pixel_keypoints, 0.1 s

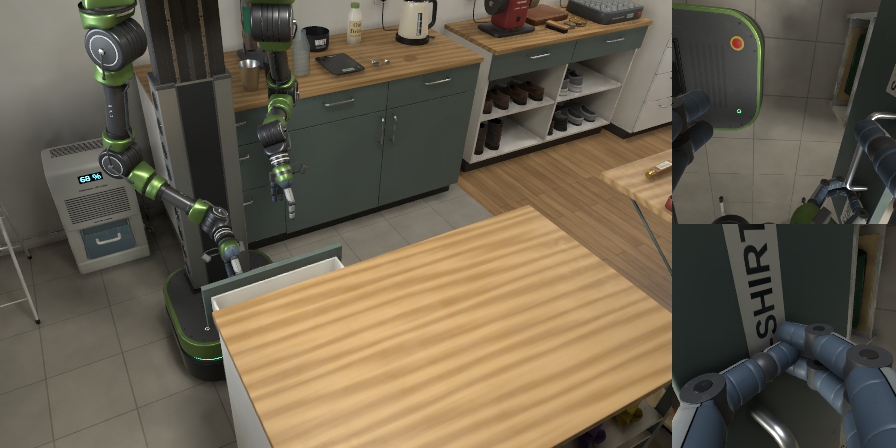R -289 190 1668, 31 95 -6, -34 17 93, 0, tips 0 2 141, 12 4 146, -12 5 146. L -166 -58 1771, 0 81 58, 46 52 -72, 99, tips 0 59 146, 12 -58 147, -12 -58 147. Base. Camera 1901, 2 -78 -62

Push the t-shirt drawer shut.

R397548484409604483408605483t500498501i500497499m500497499 L446423500456486498440457502t500500500i500500500m500500500 B500500500
